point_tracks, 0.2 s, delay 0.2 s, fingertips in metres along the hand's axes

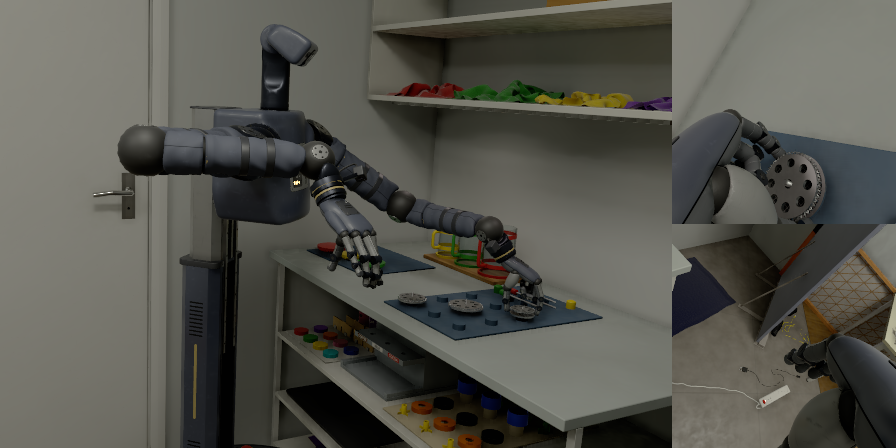R 33 89 1290, -6 98 19, 68 18 -71, 96, tips 15 -12 123, 21 106 124, 4 106 125, -13 107 122, -28 104 102. L 486 220 1826, -6 99 16, -95 -10 28, 39, tips 15 -9 124, 15 -82 125, 6 -43 69, -10 -41 61, -21 -41 55. Base. Camera 565, 5 -98 -19
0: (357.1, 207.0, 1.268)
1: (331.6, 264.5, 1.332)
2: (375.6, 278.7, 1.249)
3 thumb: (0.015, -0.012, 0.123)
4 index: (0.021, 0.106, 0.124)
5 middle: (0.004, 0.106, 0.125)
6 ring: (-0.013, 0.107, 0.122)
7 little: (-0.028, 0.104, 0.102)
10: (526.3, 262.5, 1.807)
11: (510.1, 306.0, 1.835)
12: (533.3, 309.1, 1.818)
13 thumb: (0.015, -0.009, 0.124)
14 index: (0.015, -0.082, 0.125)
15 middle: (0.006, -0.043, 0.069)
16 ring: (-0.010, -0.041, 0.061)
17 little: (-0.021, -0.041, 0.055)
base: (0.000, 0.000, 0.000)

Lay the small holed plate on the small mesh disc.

0: (357.1, 207.0, 1.268)
1: (331.7, 264.4, 1.332)
2: (375.6, 278.6, 1.249)
10: (526.3, 262.5, 1.807)
11: (509.6, 305.9, 1.835)
12: (533.8, 309.1, 1.818)
13 thumb: (0.015, -0.007, 0.124)
14 index: (0.015, -0.085, 0.125)
